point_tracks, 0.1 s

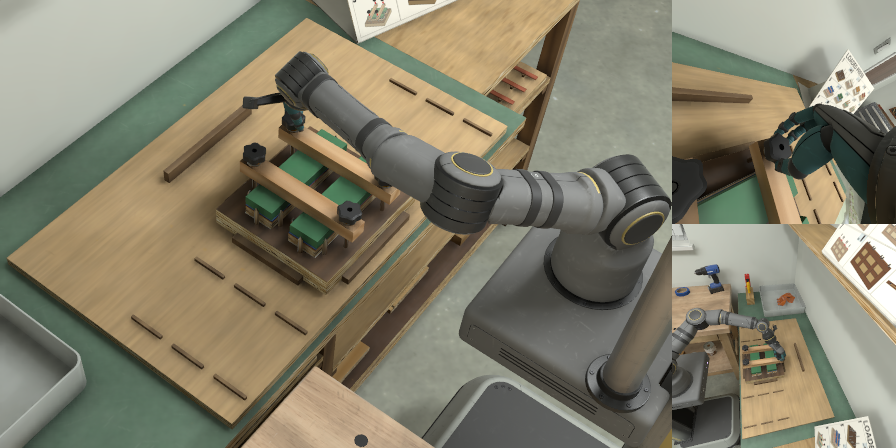R -71 -175 1662, -7 62 78, 2 -78 62, 22, tips 0 22 102, 22 57 105, 2 58 105. Base. Camera 1326, 6 -63 -78
0: (294.6, 62.8, 1.569)
1: (291.3, 126.3, 1.649)
2: (292.6, 107.9, 1.675)
3: (0.000, 0.022, 0.102)
4: (0.022, 0.057, 0.105)
5: (0.002, 0.058, 0.105)
base: (0.000, 0.000, 0.000)

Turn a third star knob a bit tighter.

0: (294.1, 62.6, 1.568)
1: (291.1, 126.8, 1.647)
2: (292.8, 107.8, 1.675)
3: (-0.002, 0.020, 0.102)
4: (0.021, 0.058, 0.105)
5: (0.002, 0.058, 0.104)
